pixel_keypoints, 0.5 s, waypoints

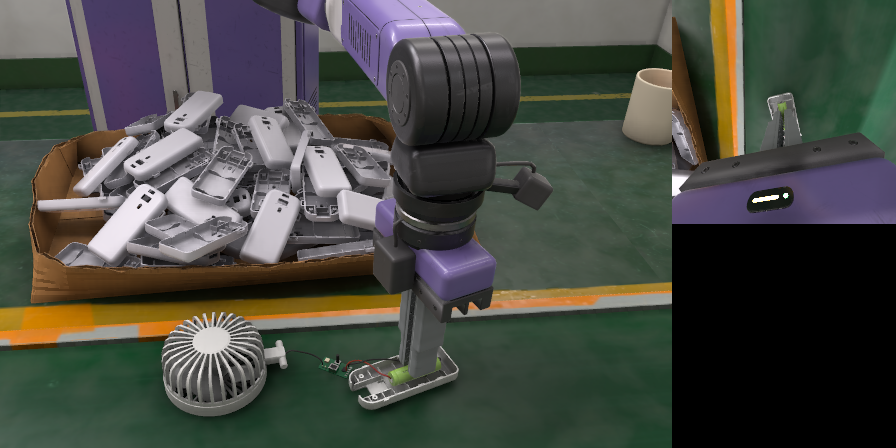R 75 121 602, -1 82 57, 43 52 -74, 5. Camera 471, 2 -82 -57

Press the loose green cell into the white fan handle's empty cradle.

R589567523568699524584731519
